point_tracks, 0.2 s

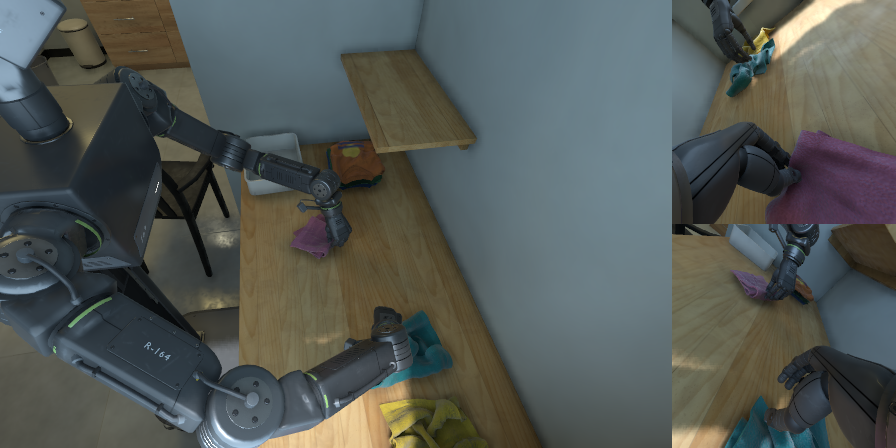R 102 261 806, -2 62 78, 15 -77 62, 34, tips 13 16 104, 18 63 105, 3 63 105, -10 63 102, -23 64 92. L -9 56 1016, -13 48 87, -55 -76 33, 0, tips 18 -31 105, 18 -46 107, 5 -41 105, -11 -38 102, -23 -40 92. Base. Camera 864, 2 -62 -78
0: (382.9, 308.9, 0.712)
1: (375.6, 340.3, 0.790)
2: (377.2, 319.0, 0.823)
3: (0.013, 0.016, 0.104)
4: (0.018, 0.063, 0.105)
5: (0.003, 0.063, 0.105)
6: (-0.010, 0.063, 0.102)
7: (-0.023, 0.064, 0.092)
10: (337.3, 222.6, 0.912)
11: (330.1, 238.5, 1.020)
12: (333.7, 243.6, 1.013)
13: (0.018, -0.031, 0.105)
14: (0.018, -0.046, 0.107)
15: (0.005, -0.041, 0.105)
16: (-0.011, -0.038, 0.102)
17: (-0.023, -0.040, 0.092)
base: (0.000, 0.000, 0.000)

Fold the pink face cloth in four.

0: (382.9, 308.9, 0.712)
1: (375.6, 340.2, 0.790)
2: (377.2, 319.0, 0.823)
3: (0.013, 0.017, 0.105)
4: (0.018, 0.062, 0.106)
5: (0.003, 0.062, 0.104)
10: (336.3, 220.4, 0.910)
11: (329.1, 237.1, 1.017)
12: (332.9, 242.1, 1.010)
13: (0.018, -0.065, 0.085)
14: (0.016, -0.022, 0.095)
15: (0.004, -0.032, 0.100)
16: (-0.010, -0.039, 0.102)
